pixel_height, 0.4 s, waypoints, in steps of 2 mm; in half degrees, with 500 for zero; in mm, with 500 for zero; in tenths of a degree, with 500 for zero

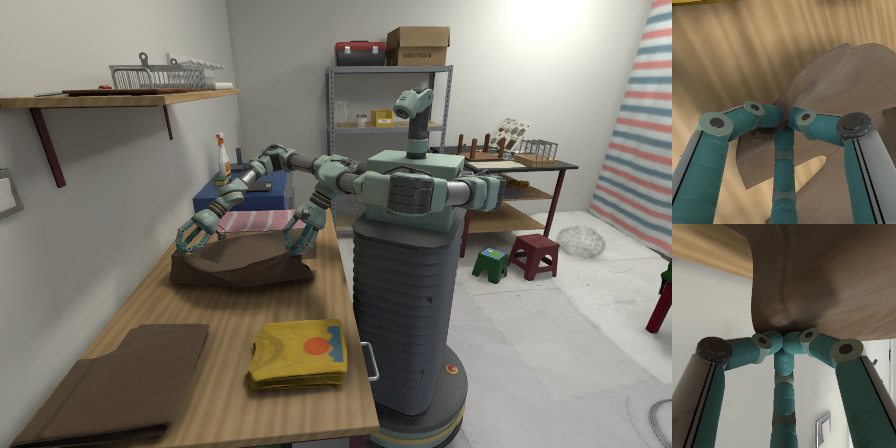R -504 484 949, -54 53 -65, 49 -42 -76, 0, tips 0 -9 144, 6 3 142, -6 4 142. L -132 443 849, -51 81 -29, -80 -57 -19, 3, tips 0 9 143, 10 -4 142, -7 -4 142. Base. Camera 1379, 0 39 92, 100 1 0

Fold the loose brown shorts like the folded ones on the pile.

R180248448500500500513t500519488i478488483m522487483 L291250468500500500508t500483489i476512483m521512483 B497497500
